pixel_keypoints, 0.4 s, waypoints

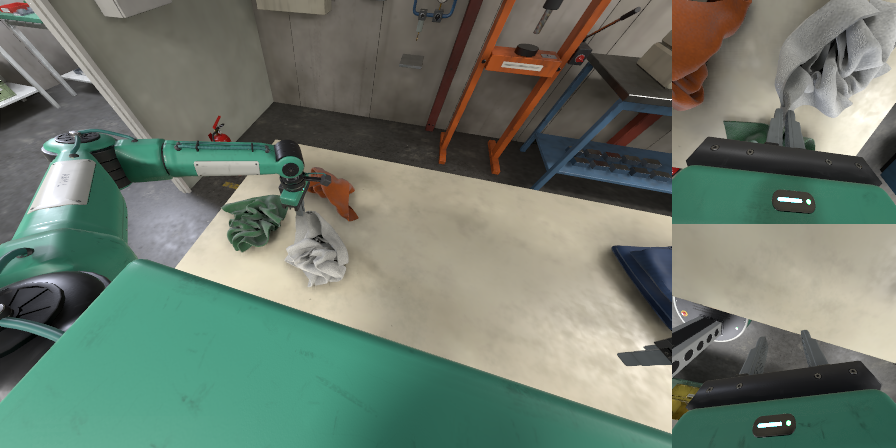R 558 238 406, 0 57 82, 98 -16 11, 50. L -115 -43 725, 1 56 83, -25 80 -54, 5. Base. Head 17 54. Camera 1491, 0 -58 -82

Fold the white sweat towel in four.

R882682500 L462420385468467408469461402 B500500500
